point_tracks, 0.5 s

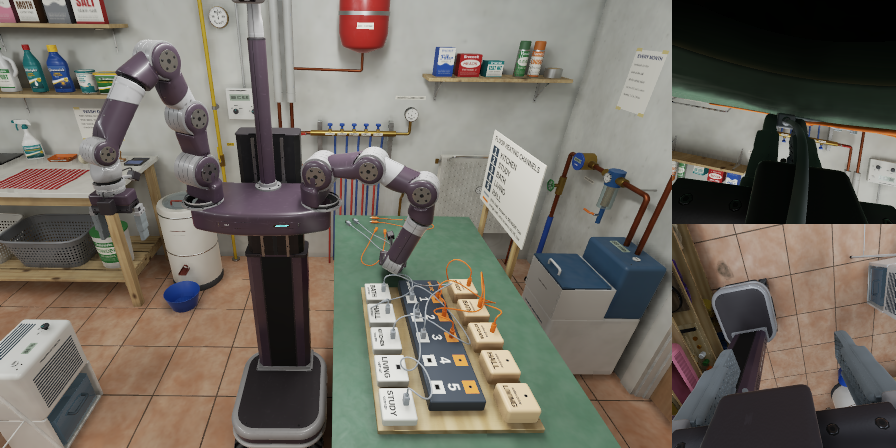R -559 26 987, -1 88 48, -100 -1 -1, 94. L 218 127 1437, 13 1 99, -99 -8 13, 15. Base. Camera 823, 1 -88 -48
0: (111.0, 191.2, 0.929)
1: (145.1, 233.1, 0.987)
2: (101.9, 232.6, 0.986)
10: (392.1, 258.6, 1.318)
11: (386.9, 255.5, 1.440)
12: (396.1, 256.3, 1.435)
base: (0.000, 0.000, 0.000)

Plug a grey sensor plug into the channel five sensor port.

0: (111.0, 191.2, 0.929)
1: (145.2, 233.1, 0.987)
2: (101.9, 232.6, 0.986)
10: (394.2, 231.9, 1.260)
11: (391.9, 234.0, 1.380)
12: (397.3, 233.6, 1.377)
